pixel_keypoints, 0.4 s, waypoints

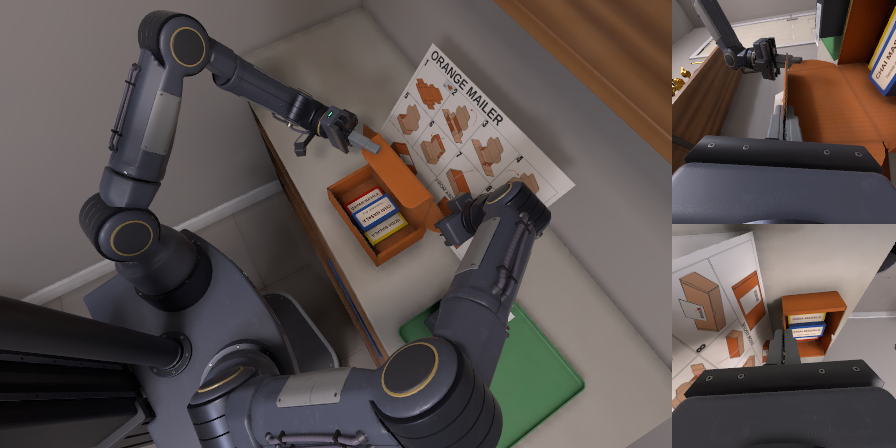R 221 -2 757, -17 7 98, -84 51 -18, 2. L 83 -160 805, 78 52 -36, 23 29 93, 2. Base. Camera 865, -6 -40 -91

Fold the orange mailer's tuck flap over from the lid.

R639491501611495500604500501 L494344475537387485538380493 B500500500
